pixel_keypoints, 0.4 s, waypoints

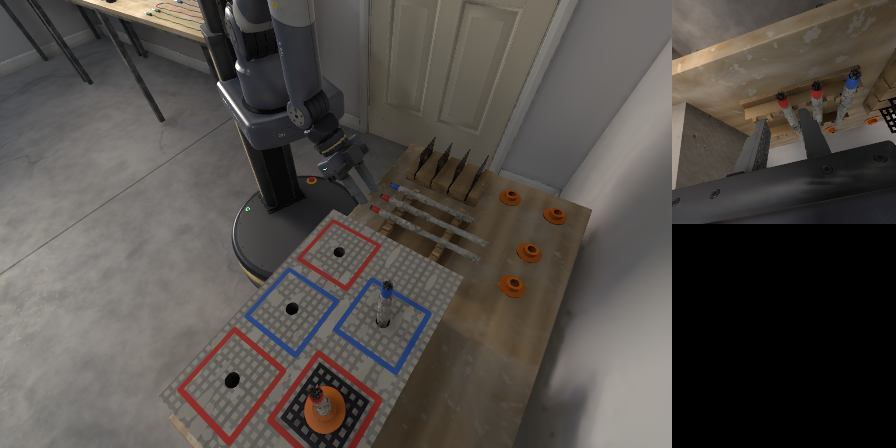R 71 -71 719, 57 75 33, 60 -66 46, 34. Base. Camera 609, -6 -61 -79

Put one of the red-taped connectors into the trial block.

R517425535539497533551475532 B500500500
